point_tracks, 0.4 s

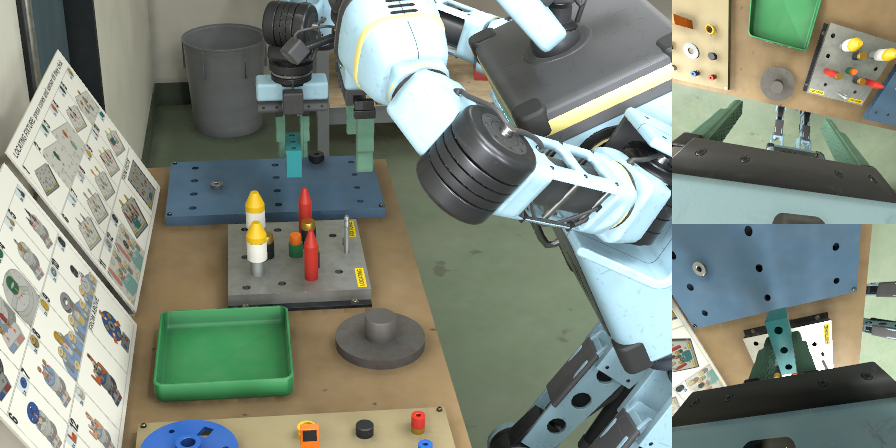R -70 -121 1811, 0 89 46, 100 -4 8, 24. L 30 -104 1436, 0 89 46, -9 -46 88, 110. Base. Camera 855, 0 -89 -46
0: (290.6, 78.0, 1.755)
1: (278.4, 148.7, 1.809)
2: (305.4, 147.7, 1.813)
10: (358.9, 52.2, 1.380)
11: (353.2, 122.3, 1.493)
12: (363.9, 162.7, 1.378)
base: (0.000, 0.000, 0.000)

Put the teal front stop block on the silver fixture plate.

0: (323.9, 90.1, 1.673)
1: (318.6, 163.6, 1.728)
2: (331.5, 163.0, 1.729)
10: (359.1, 52.2, 1.380)
11: (353.3, 122.3, 1.493)
12: (364.0, 162.8, 1.378)
